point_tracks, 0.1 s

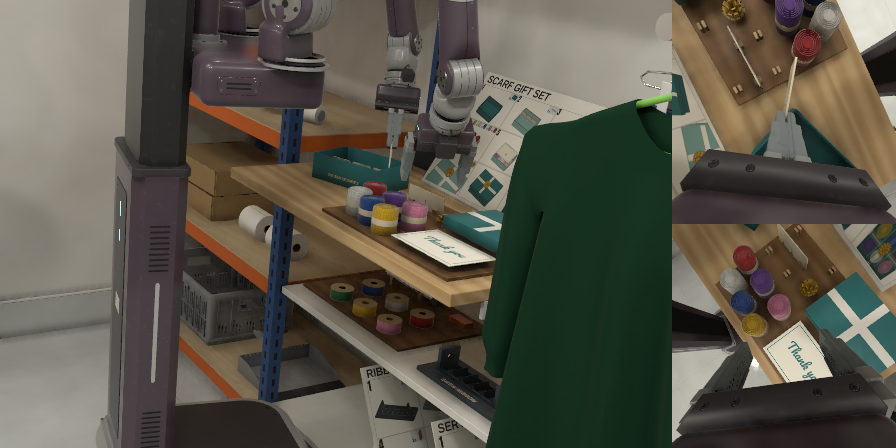R 177 -93 1739, -13 67 73, 99 6 12, 94. L 123 -177 2076, -13 99 -8, -99 -12 6, 2. Base. Camera 568, 10 -95 -30
0: (446.0, 122.9, 1.651)
1: (401.2, 170.0, 1.732)
2: (462.2, 174.0, 1.746)
10: (398.0, 88.0, 2.086)
11: (386.5, 141.2, 2.077)
12: (396.4, 142.4, 2.076)
base: (0.000, 0.000, 0.000)

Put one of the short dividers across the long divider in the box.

0: (446.0, 122.9, 1.652)
1: (401.2, 170.0, 1.732)
2: (462.3, 174.0, 1.746)
10: (398.1, 86.3, 2.111)
11: (383.5, 138.3, 2.105)
12: (392.3, 139.8, 2.100)
